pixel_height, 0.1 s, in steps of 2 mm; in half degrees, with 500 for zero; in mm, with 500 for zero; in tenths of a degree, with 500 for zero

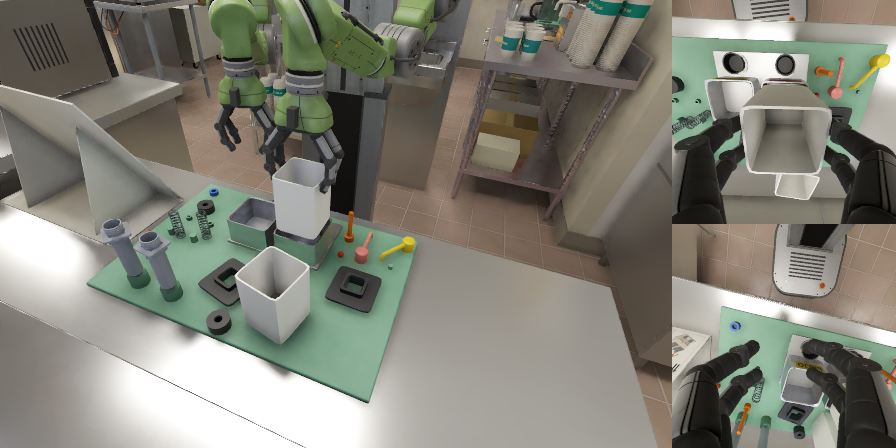R -181 359 703, 0 100 0, 99 0 -12, 53, tips 18 -34 147, 18 34 147, -18 34 147, -18 -34 146. L -48 335 535, -4 100 -8, 93 0 -36, 81, tips 18 50 147, 18 -47 147, -18 -48 147, -18 50 146. Base. Camera 1353, 3 64 77, 100 -4 0

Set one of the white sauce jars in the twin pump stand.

R249142497500500500501t500501500m500499499r500500500 L302175509500500500485t500489500i500518499m500518499r500479499 B500500500
